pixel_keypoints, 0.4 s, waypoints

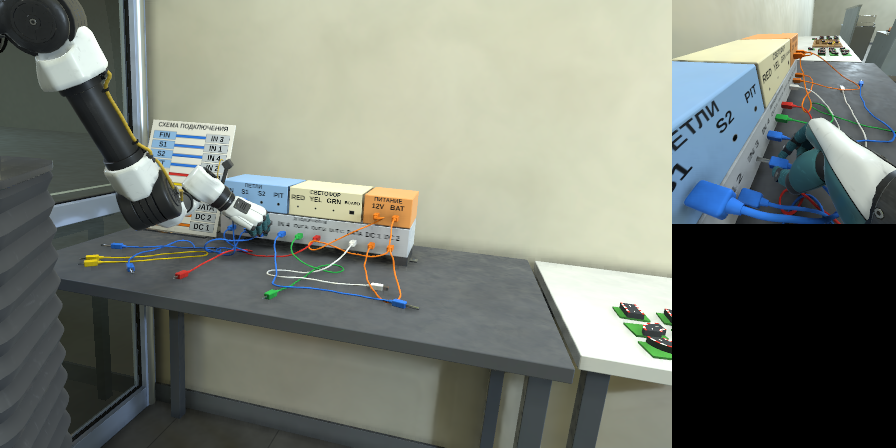R -211 22 1322, 14 64 75, 95 13 -29, 4, tips 16 33 124, 16 58 125, 7 45 62, -10 43 56, -22 42 51. Base. Camera 395, 6 -97 -23

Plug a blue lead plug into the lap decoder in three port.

R413466510424508507428510508t501514496i502487495m500500501r500500500l501499501 B500500500
